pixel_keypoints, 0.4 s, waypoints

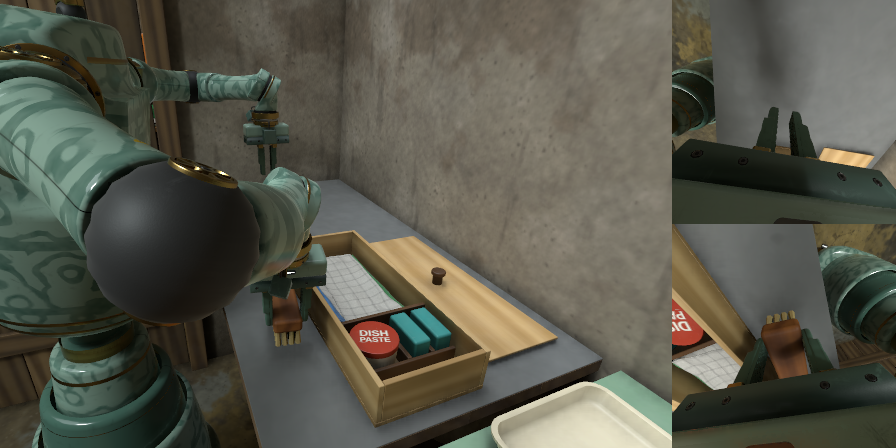R -80 146 620, -8 84 53, -97 6 -24, 45. L -184 -147 1040, -3 92 39, 92 -13 37, 16. Base. Camera 1263, 3 -92 -39

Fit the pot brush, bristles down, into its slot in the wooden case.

R462486419479585426441589431 L429350500
